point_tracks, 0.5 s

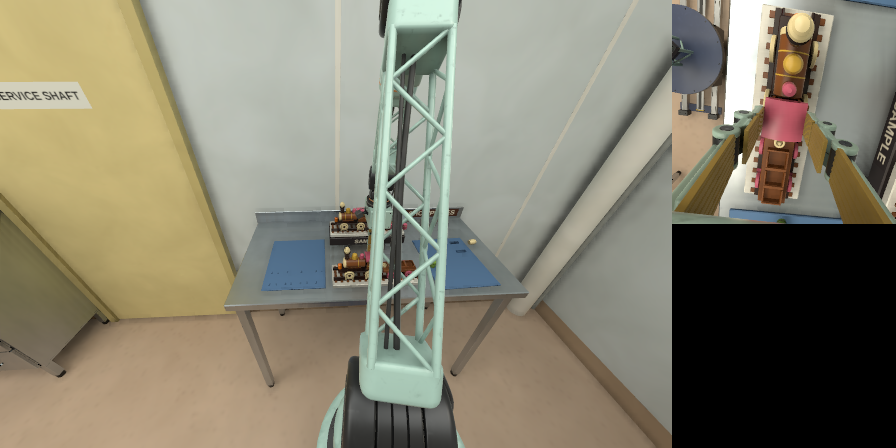R 157 122 961, 0 83 56, -6 -56 82, 56. Base. Camera 1691, 0 -82 -57
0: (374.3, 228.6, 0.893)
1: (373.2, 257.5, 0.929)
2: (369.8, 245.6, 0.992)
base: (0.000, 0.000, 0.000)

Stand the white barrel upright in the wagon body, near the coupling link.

0: (374.3, 228.5, 0.893)
1: (373.6, 258.6, 0.923)
2: (369.5, 244.5, 0.998)
